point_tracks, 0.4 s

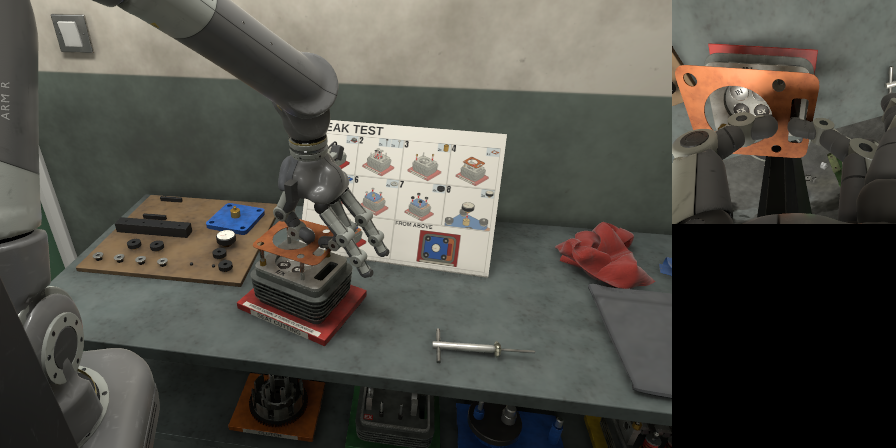R -33 34 848, 5 83 56, 86 24 -44, 10, tips 0 -19 158, 30 112 166, 0 14 159, -30 112 167. Base. Camera 622, 0 -86 -52
0: (311.1, 183.1, 0.781)
1: (309.4, 240.2, 0.855)
2: (323.6, 244.6, 0.842)
3: (0.000, -0.019, 0.158)
4: (0.030, 0.112, 0.166)
5: (0.000, 0.014, 0.159)
6: (-0.030, 0.112, 0.167)
base: (0.000, 0.000, 0.000)

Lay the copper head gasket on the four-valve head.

0: (317.1, 194.7, 0.795)
1: (312.6, 251.7, 0.863)
2: (322.1, 255.1, 0.855)
3: (0.000, -0.016, 0.156)
4: (0.030, 0.112, 0.167)
5: (0.000, 0.011, 0.157)
